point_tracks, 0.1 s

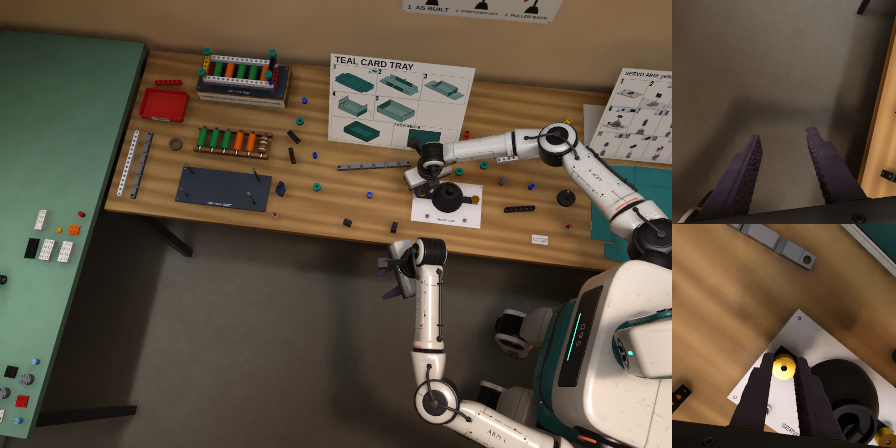R 269 -103 1579, 5 30 95, 92 -38 7, 23. L 126 157 1310, -29 37 88, -27 -91 30, 50. Base. Camera 1524, -4 -30 -95
0: (425.7, 175.2, 1.464)
1: (414.8, 192.6, 1.577)
2: (427.4, 187.5, 1.580)
10: (402.3, 270.3, 1.204)
11: (379.6, 271.1, 1.320)
12: (387.7, 296.7, 1.299)
base: (0.000, 0.000, 0.000)

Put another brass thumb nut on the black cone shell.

0: (425.5, 176.0, 1.470)
1: (416.0, 192.7, 1.583)
2: (425.7, 188.8, 1.585)
